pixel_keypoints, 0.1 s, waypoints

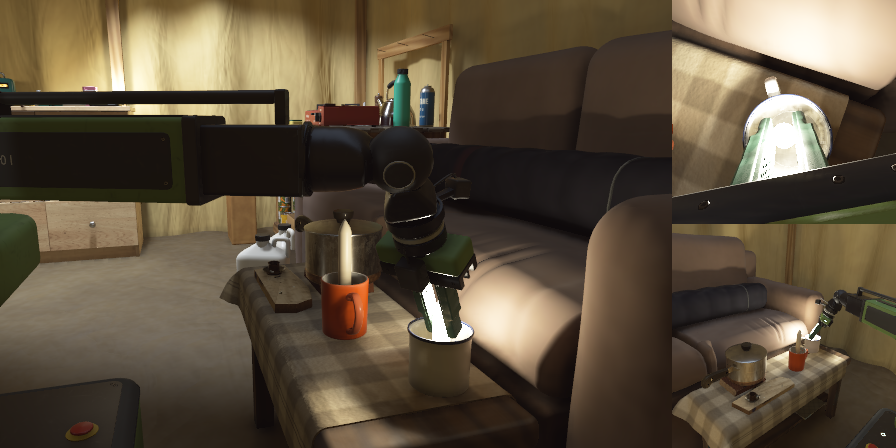R 145 134 701, 29 80 53, 77 13 -62, 20. Camera 359, 0 -98 -20

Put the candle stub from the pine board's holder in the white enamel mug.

R586567503598661496612667513
